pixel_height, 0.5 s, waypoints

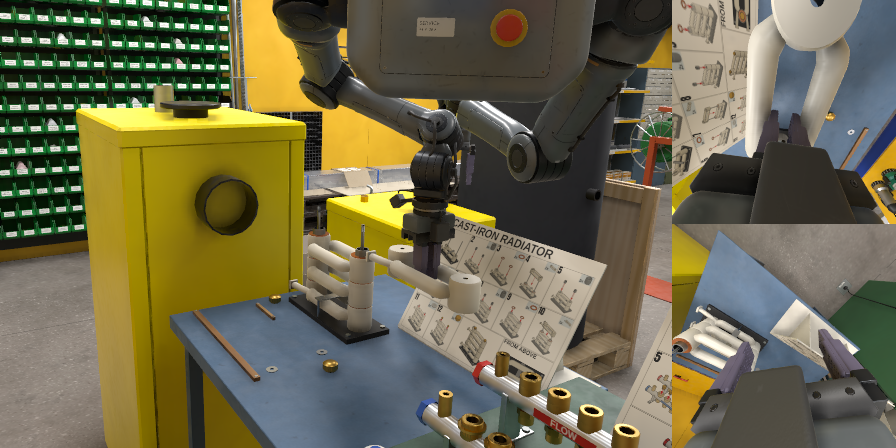R 279 260 1448, 0 100 0, 98 0 -18, 94. L 189 395 1124, 1 100 0, -88 1 -48, 18. Base. Camera 608, 1 26 97, 100 -3 0

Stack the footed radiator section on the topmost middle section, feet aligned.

R446177347 L416210333500503500506 B500500500
